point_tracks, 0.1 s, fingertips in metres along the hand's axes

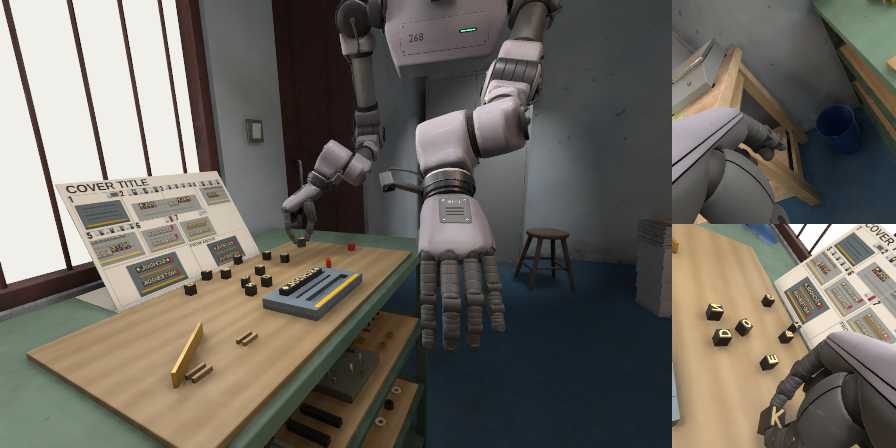R -92 35 821, 6 97 21, -98 10 -20, 5, tips 14 31 124, 22 60 125, 5 43 65, -12 41 57, -27 39 53. L 121 104 382, 5 98 21, 24 -22 95, 96, tips 15 12 123, 26 -105 124, 5 -106 125, -16 -106 122, -40 -102 103. Base. Camera 292, -5 -98 -21
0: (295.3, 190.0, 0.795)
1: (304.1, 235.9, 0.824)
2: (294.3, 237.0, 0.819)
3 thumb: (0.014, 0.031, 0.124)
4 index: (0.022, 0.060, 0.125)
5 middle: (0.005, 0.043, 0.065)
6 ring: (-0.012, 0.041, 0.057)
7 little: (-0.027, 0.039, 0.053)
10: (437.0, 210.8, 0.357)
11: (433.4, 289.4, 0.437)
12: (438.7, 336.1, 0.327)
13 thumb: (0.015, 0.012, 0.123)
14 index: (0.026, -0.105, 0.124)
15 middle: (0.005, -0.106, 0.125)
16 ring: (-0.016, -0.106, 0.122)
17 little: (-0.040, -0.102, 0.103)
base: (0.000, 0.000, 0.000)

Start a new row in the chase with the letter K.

0: (295.9, 191.0, 0.757)
1: (303.4, 239.0, 0.788)
2: (296.1, 240.5, 0.777)
3 thumb: (0.017, 0.046, 0.120)
4 index: (0.021, 0.048, 0.121)
5 middle: (0.005, 0.043, 0.063)
6 ring: (-0.011, 0.041, 0.057)
7 little: (-0.027, 0.039, 0.052)
10: (437.0, 210.9, 0.357)
11: (433.4, 289.5, 0.437)
12: (438.8, 336.1, 0.327)
